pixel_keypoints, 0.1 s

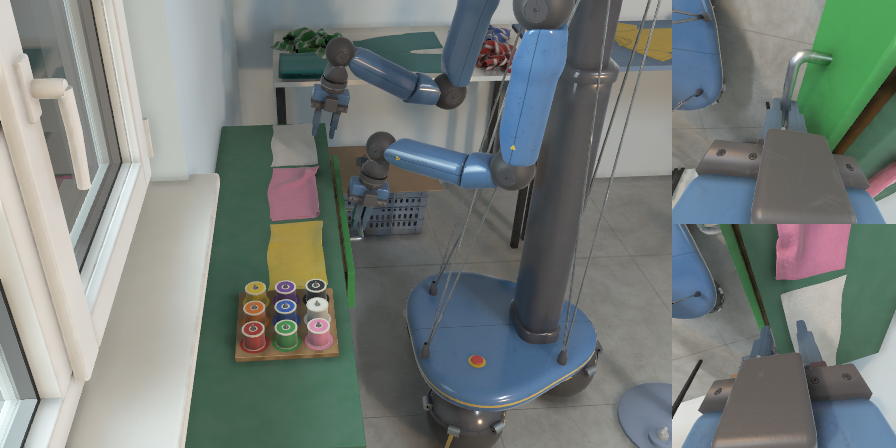R -34 -248 1912, -20 82 53, -98 -14 -16, 36. L 58 -2 1827, -23 82 53, -97 -15 -19, 12. Base. Camera 1682, 0 -83 -55

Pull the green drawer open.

R495299500 L535438500520496501529499500 B500500500
